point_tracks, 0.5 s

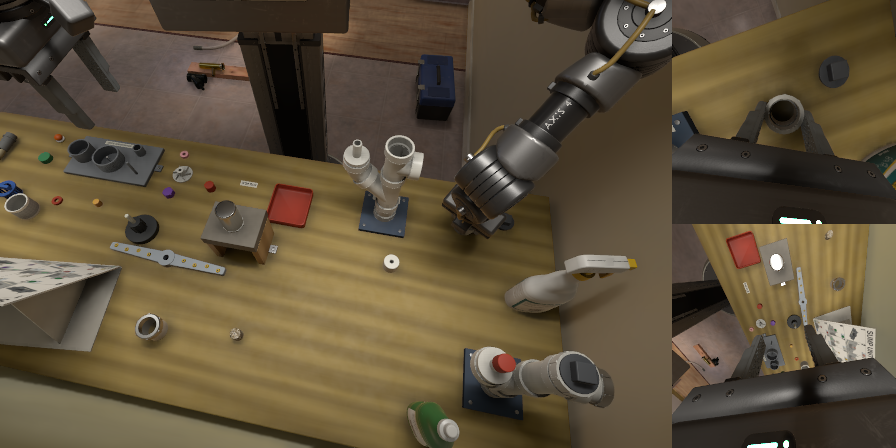R -305 -157 440, 1 45 89, -21 87 -44, 55. L 291 -6 772, 24 20 95, 72 62 -31, 49. Base. Camera 723, -1 -45 -89
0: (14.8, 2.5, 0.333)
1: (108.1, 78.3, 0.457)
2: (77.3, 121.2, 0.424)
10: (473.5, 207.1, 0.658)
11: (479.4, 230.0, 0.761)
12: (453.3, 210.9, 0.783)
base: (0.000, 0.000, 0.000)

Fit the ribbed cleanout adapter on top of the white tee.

0: (14.6, 2.5, 0.333)
1: (108.0, 78.2, 0.457)
2: (77.2, 121.1, 0.424)
10: (480.8, 197.2, 0.625)
11: (483.4, 220.8, 0.730)
12: (460.7, 204.6, 0.748)
